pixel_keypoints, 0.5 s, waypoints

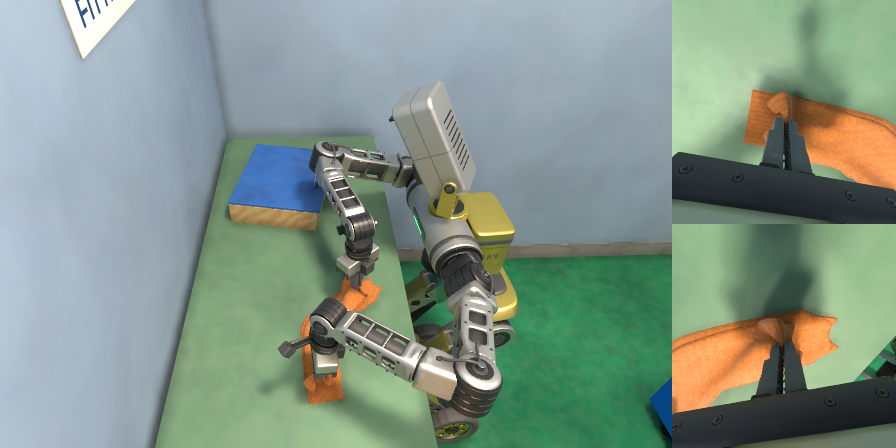R 55 161 1222, -1 74 68, 73 -45 51, 4. L -39 337 1027, -12 74 67, -15 -68 72, 4. Base. Camera 1794, 1 -74 -68

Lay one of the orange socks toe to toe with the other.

R525553513518602510526593514 L493687516485720517488738513 B500500500
